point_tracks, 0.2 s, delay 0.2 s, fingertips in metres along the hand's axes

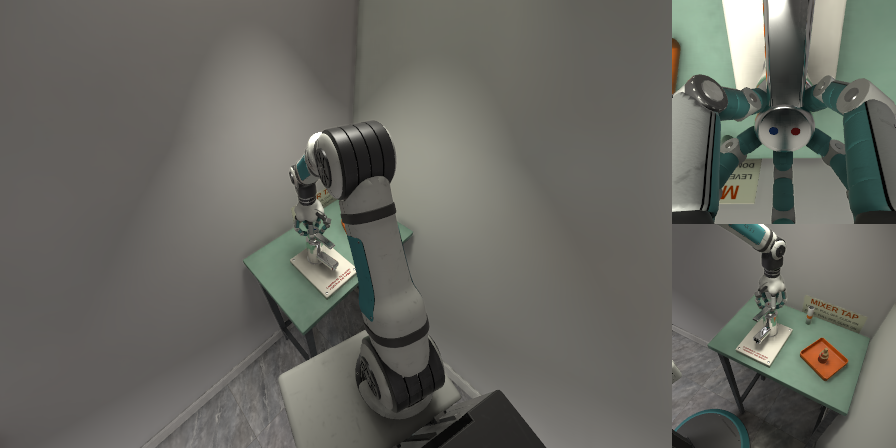R -90 25 919, 4 70 71, -98 -11 16, 38, tips 0 -33 145, 32 -10 146, 15 21 145, -14 17 145, -24 -9 145. Base. Head -26 47. Camera 888, 0 -68 -73
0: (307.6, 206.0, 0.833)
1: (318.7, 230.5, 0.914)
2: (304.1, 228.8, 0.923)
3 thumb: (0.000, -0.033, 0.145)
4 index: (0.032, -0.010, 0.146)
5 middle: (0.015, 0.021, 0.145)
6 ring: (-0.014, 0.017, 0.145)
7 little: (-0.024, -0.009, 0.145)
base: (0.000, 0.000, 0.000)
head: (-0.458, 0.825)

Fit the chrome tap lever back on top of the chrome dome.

0: (308.0, 207.9, 0.839)
1: (317.1, 232.1, 0.920)
2: (306.2, 230.7, 0.927)
3 thumb: (0.000, 0.000, 0.126)
4 index: (-0.011, 0.003, 0.116)
5 middle: (-0.009, -0.013, 0.113)
6 ring: (0.011, -0.016, 0.112)
7 little: (0.016, 0.006, 0.112)
